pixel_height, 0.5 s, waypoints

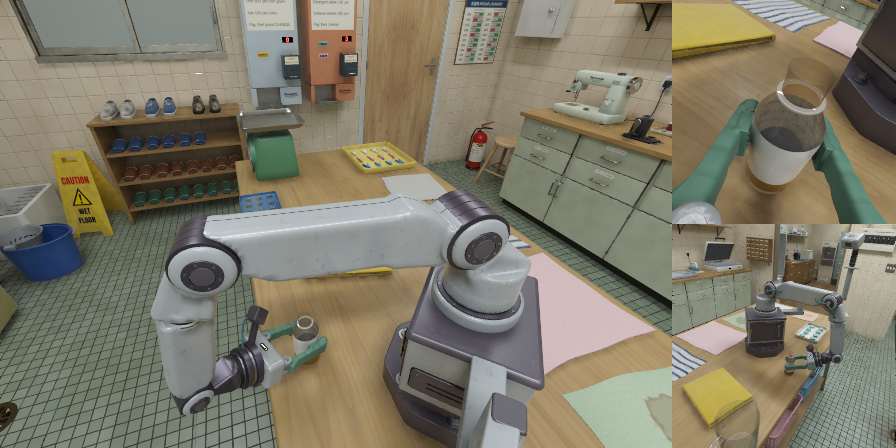R -52 504 373, 70 31 65, 68 0 -73, 44. Camera 566, 0 55 83, 100 0 0

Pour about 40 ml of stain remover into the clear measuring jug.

R307323088497497497490
